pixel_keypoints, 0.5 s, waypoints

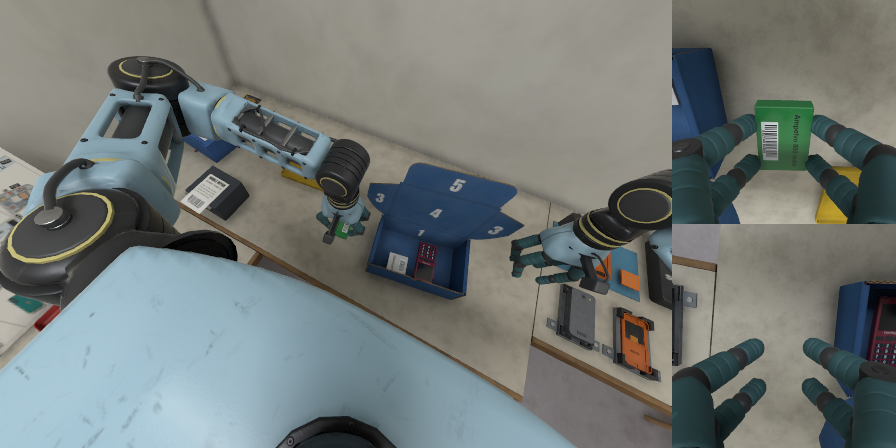R 400 91 464, -3 55 83, -95 -27 14, 29, tips 19 -23 131, 19 22 131, -19 23 131, -19 -23 131. L 17 -4 548, 3 36 93, -94 -32 15, 37, tips 19 26 131, 19 -27 131, -19 -27 131, -19 26 131. Base. Head 29 63. Camera 601, 0 -45 -89

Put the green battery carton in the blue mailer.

R746521500705570499677558501t500500500i500500500m500500500r500500500 L585476502560503499578511503t500491498i500517495m500516495r500484495 B500500500
